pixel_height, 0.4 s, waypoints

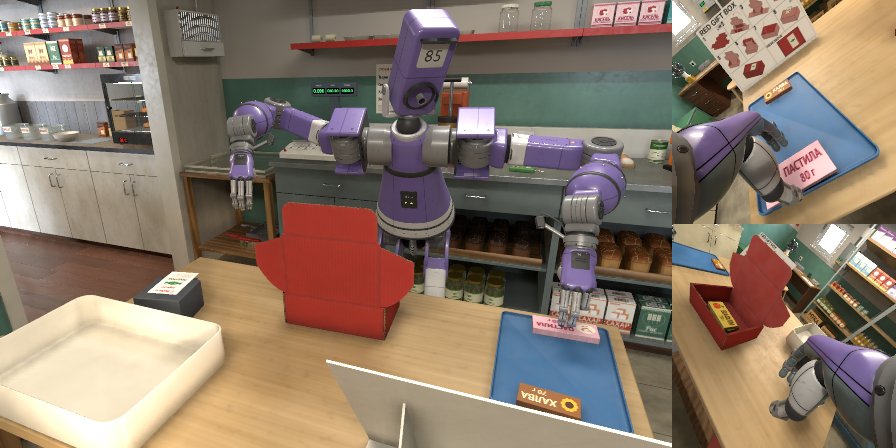R -255 358 1164, -2 100 -1, 7 -1 -100, 37, tips 15 21 125, 21 73 125, 4 73 125, -13 73 121. L 484 520 831, 4 99 10, 35 -10 93, 62, tips 15 -8 124, 23 -86 125, 6 -86 125, -9 -40 66. Base. Camera 580, -1 34 94, 100 3 0

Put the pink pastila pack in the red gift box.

R247202222500500500501t500500500m500500500 L561325020500500500501t500501500i500500500m500500500r500500500 B500500500
